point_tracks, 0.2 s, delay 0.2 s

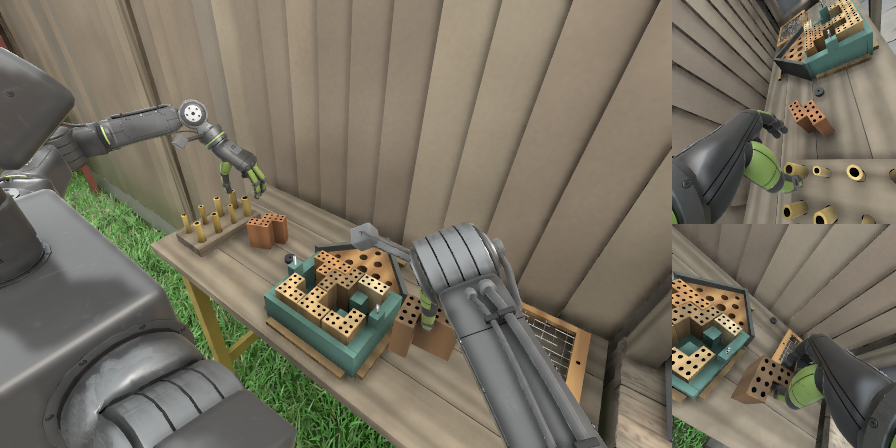R 147 135 495, -2 80 60, 54 -50 68, 13, tips 15 27 124, 16 65 125, 6 44 67, -10 40 59, -21 40 54. L -253 -90 892, -1 80 60, -98 -13 16, 70, tips 15 -5 124, 24 -89 125, 6 -89 125, -10 -40 66, -22 -39 59. Base. Camera 593, 1 -80 -60
0: (450.1, 253.3, 0.423)
1: (428.0, 319.4, 0.484)
2: (435.1, 304.7, 0.506)
3: (0.015, 0.027, 0.124)
4: (0.016, 0.065, 0.125)
5: (0.006, 0.044, 0.067)
6: (-0.010, 0.040, 0.059)
7: (-0.021, 0.040, 0.054)
10: (234.7, 149.1, 0.820)
11: (227.3, 188.2, 0.900)
12: (257.8, 192.0, 0.885)
13: (0.015, -0.005, 0.124)
14: (0.024, -0.089, 0.125)
15: (0.006, -0.089, 0.125)
16: (-0.010, -0.040, 0.066)
17: (-0.022, -0.039, 0.059)
base: (0.000, 0.000, 0.000)

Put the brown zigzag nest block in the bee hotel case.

0: (389.7, 194.3, 0.454)
1: (377.0, 260.8, 0.520)
2: (383.3, 254.1, 0.533)
3: (0.018, 0.048, 0.117)
4: (0.018, 0.045, 0.118)
5: (0.006, 0.044, 0.063)
6: (-0.010, 0.041, 0.057)
7: (-0.021, 0.041, 0.052)
10: (234.6, 149.1, 0.821)
11: (227.3, 188.2, 0.900)
12: (257.7, 191.9, 0.886)
17: (-0.021, -0.039, 0.060)
